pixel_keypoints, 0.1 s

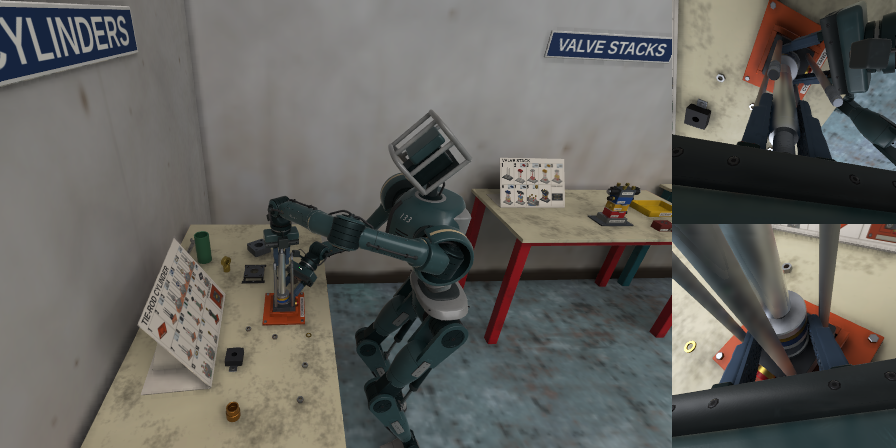R -185 259 1384, -57 74 -35, -77 -34 53, 48. L -187 127 1299, -5 87 48, 95 -10 29, 25. Base. Camera 967, 5 -87 -48

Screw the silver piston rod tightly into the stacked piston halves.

R468566501455610504444600500 L444509501450554495441553507
